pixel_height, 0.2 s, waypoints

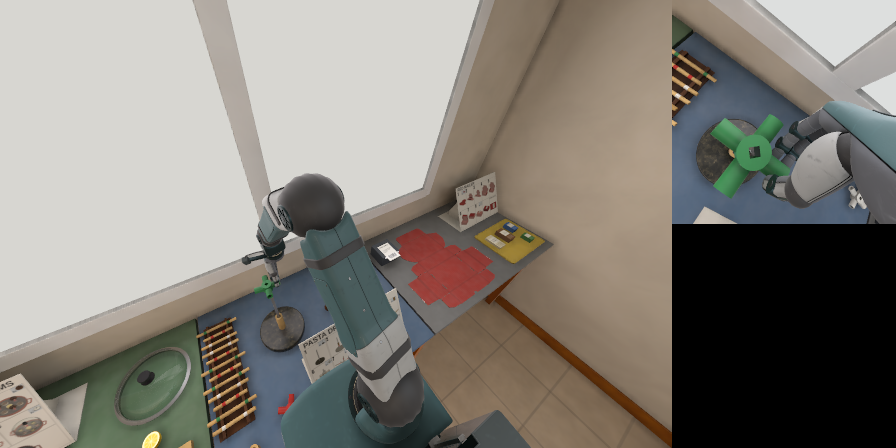R -216 698 460, 15 88 -45, -37 47 80, 15, tips 15 31 124, 24 61 125, 7 60 125. Base. Camera 1054, 0 67 74, 100 0 0

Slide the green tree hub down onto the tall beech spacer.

R276282345501500501486t502513496i499492498m499494497 B500500500
